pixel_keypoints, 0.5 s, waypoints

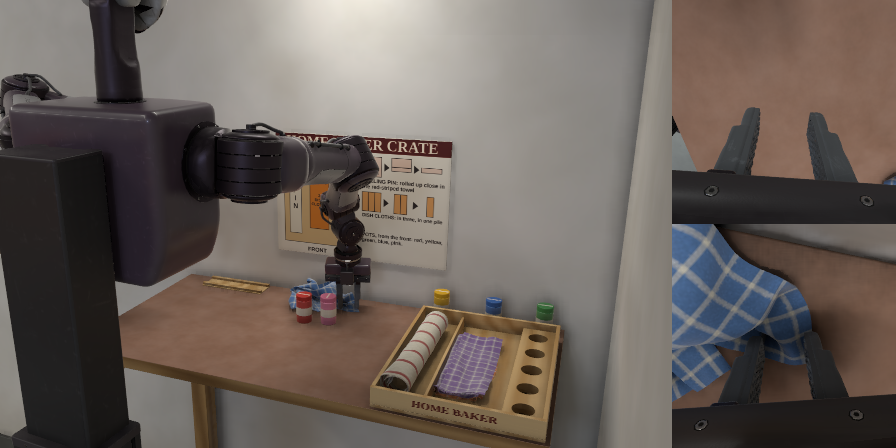R 32 200 1646, 2 91 41, 100 2 -9, 30. L -400 59 1542, 0 96 28, 59 -22 78, 36. Base. Camera 672, 0 -96 -28

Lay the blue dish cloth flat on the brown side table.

R510554503 L328463500 B500500500
